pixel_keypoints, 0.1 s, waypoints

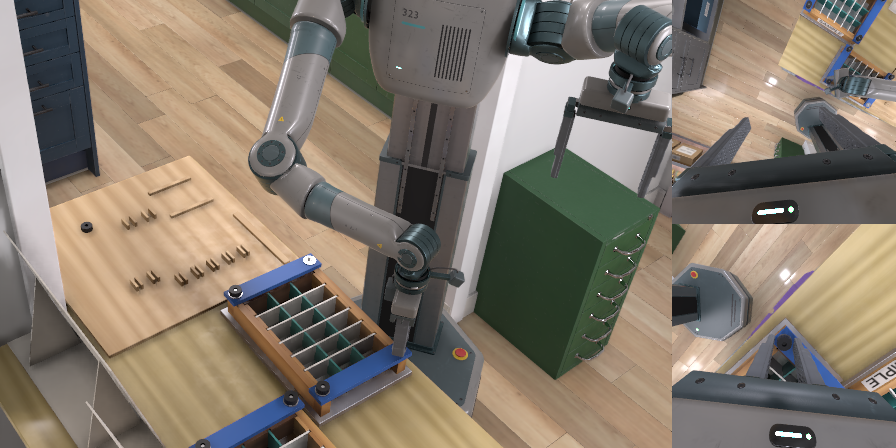R 131 240 1847, -7 76 65, -24 62 -75, 34. L 426 -74 1474, -7 76 65, -96 -24 17, 128. Base. Camera 2320, 7 -76 -65

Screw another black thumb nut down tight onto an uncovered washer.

R570613500553665496574685505 L780338500715415500806446500 B500500500
